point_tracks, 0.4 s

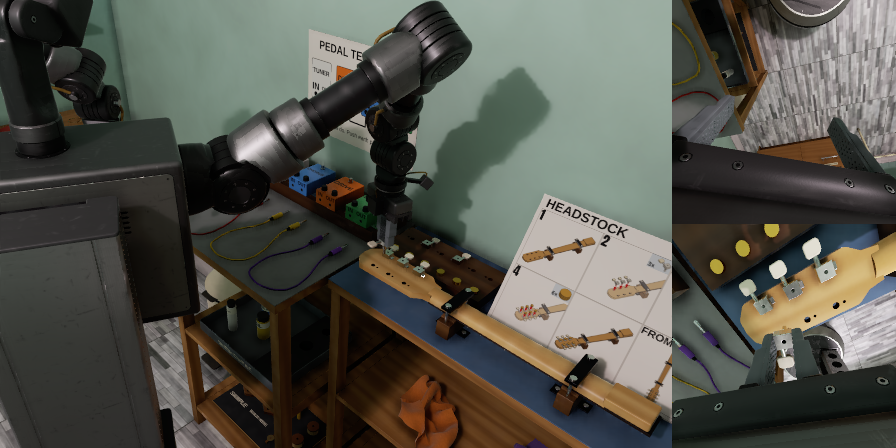R 112 32 1257, -3 85 53, 50 47 -73, 20. L -497 -75 1254, -3 85 53, -94 15 -30, 110. Base. Camera 829, 3 -85 -53
0: (388.8, 190.3, 1.193)
1: (379.7, 232.7, 1.272)
2: (389.6, 241.3, 1.243)
10: (104.4, 140.4, 1.191)
11: (83.3, 193.6, 1.235)
12: (144.5, 186.0, 1.274)
base: (0.000, 0.000, 0.000)

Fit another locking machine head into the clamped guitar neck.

0: (378.0, 198.3, 1.200)
1: (370.7, 242.6, 1.269)
2: (377.3, 246.2, 1.258)
10: (104.5, 140.4, 1.191)
11: (83.4, 193.6, 1.235)
12: (144.6, 186.0, 1.274)
